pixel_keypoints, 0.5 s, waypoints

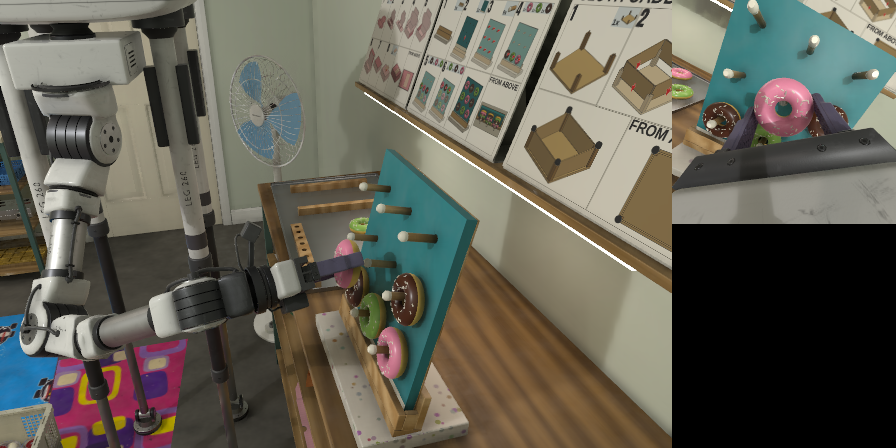R 15 64 768, 90 -21 37, 31 -25 -92, 74. Base. Camera 1430, -2 -90 -44

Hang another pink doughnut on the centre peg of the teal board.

R447588510509566507529551513 B500500500
